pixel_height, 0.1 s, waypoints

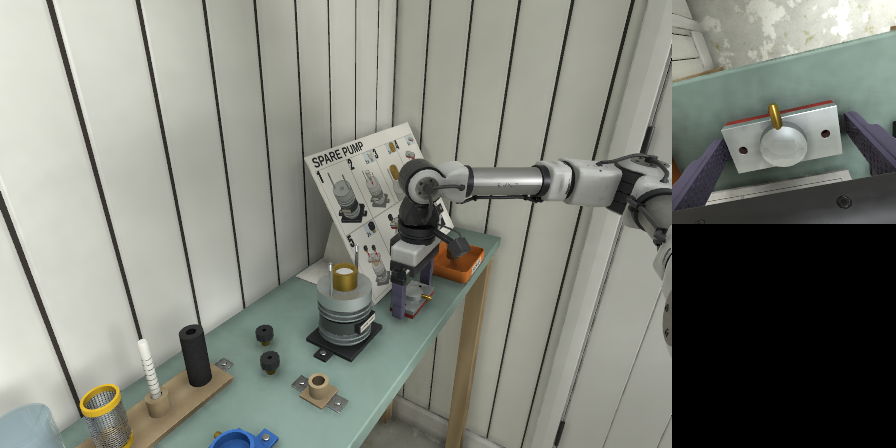R 137 429 631, 0 100 0, -57 0 -82, 110. Camera 445, -1 41 91, 100 2 0

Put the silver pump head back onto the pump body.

R412294017500500500476
